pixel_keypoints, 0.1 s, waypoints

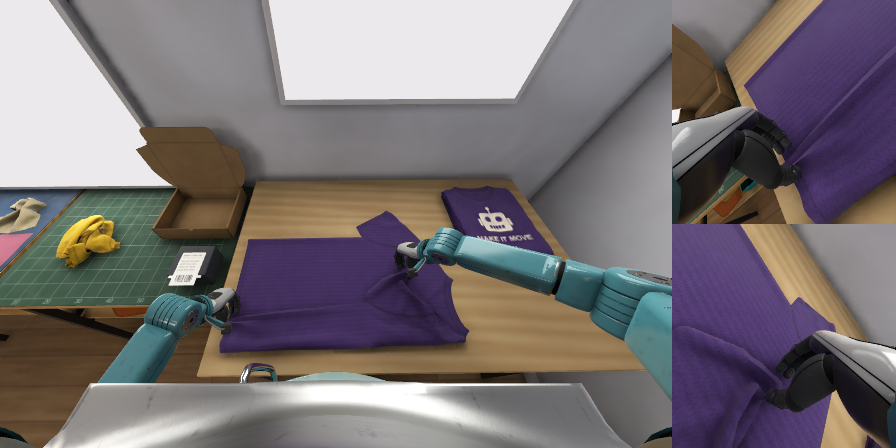R 220 148 715, 8 77 63, -35 -57 75, 29, tips 15 25 125, 21 69 125, 4 69 125. L -292 262 627, 0 79 61, 1 61 -79, 30, tips 15 -24 124, 21 -70 125, 4 -70 125. Base. Head 0 52. Camera 690, 0 -62 -79

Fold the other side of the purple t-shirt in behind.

R572525496573576492562556502t500497500i500503500m500504500 L381597494391651492399621501t501503500i500497500m500497500 B500499500 E501501
